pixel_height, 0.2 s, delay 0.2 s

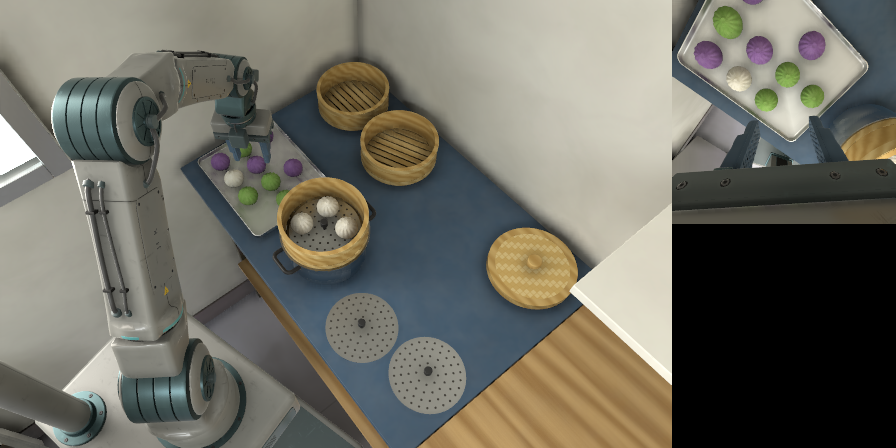R -225 883 698, 0 100 0, 99 0 -14, 54. Camera 1042, -5 86 51, 100 5 0

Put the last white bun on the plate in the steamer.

R231157101500500500500
